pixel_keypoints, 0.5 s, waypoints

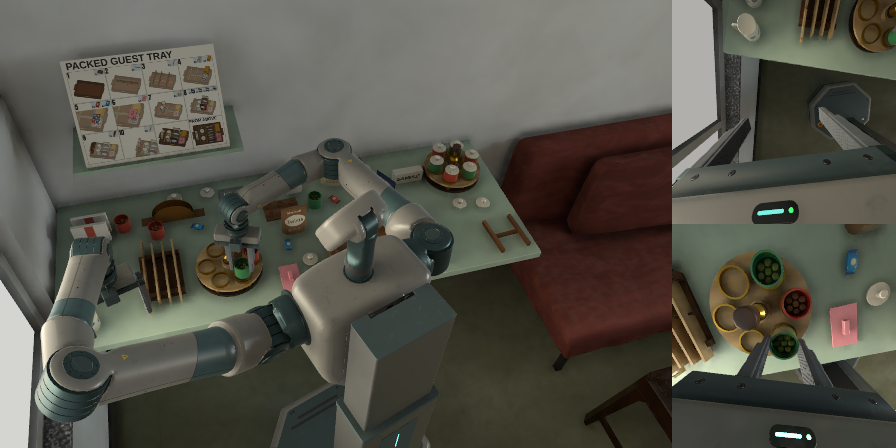R -288 128 1823, -3 66 75, 100 9 -3, 48. L -527 234 1457, -3 66 75, 84 -38 37, 128. Base. Camera 1558, 4 -66 -75

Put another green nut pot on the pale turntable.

R403527506397563506416566506 L273599500314621500255661500 B500500500
